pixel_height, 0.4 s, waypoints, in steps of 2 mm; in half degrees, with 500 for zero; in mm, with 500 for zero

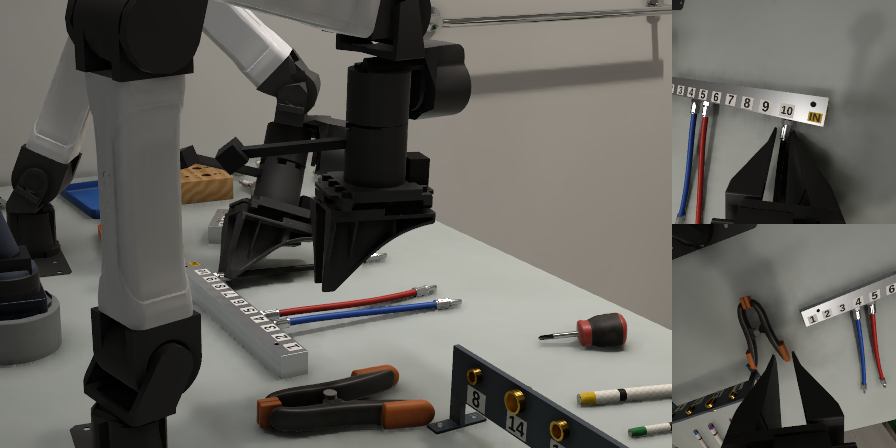R -3 359 983, -2 100 -1, -30 0 95, 21. L -122 456 1264, -16 85 -50, -43 40 81, 19. Camera 1278, 1 30 95, 100 -2 0

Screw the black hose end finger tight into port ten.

R324274460500500500501 L226271410563500531494
